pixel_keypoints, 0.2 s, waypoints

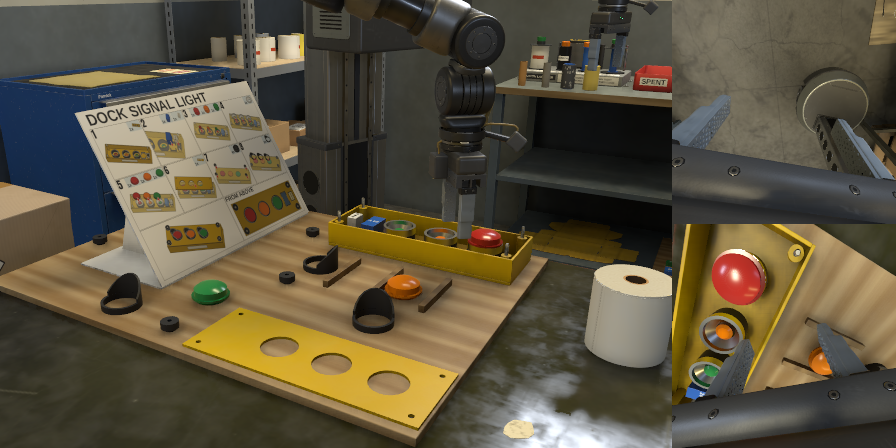R 192 -3 1028, 1 94 34, 14 34 -93, 69. L 653 -389 1563, 0 94 34, -75 23 -62, 110. Base. Camera 458, 0 -94 -34

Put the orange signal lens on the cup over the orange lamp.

R590404461586502465586533461 L773183500752263500779257500
